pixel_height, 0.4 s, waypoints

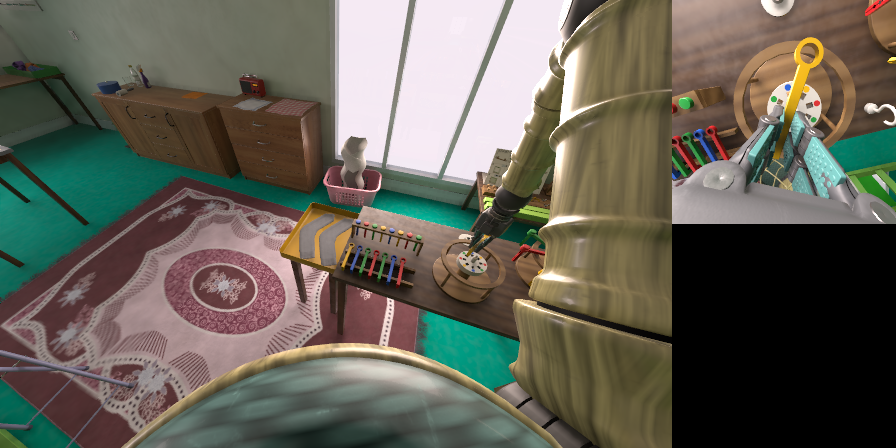R 524 654 526, 0 100 0, 59 0 -81, 11. Base. Head -8 46. Camera 871, 0 72 69, 100 0 0

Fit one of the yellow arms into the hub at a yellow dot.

R491245189500522500489 B500500500 E501500
